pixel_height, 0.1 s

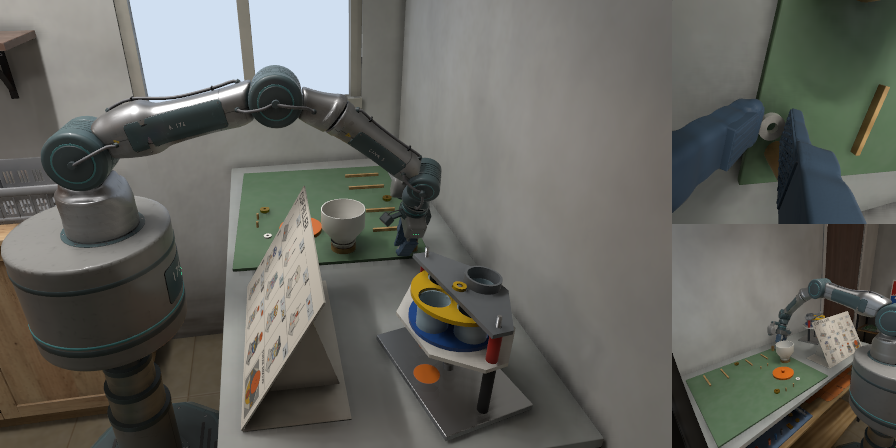R 163 692 1127, -12 91 39, -8 -40 92, 18. Base. Camera 733, -1 49 87, 100 1 0

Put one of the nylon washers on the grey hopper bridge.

R402230088499507501497 B500500500
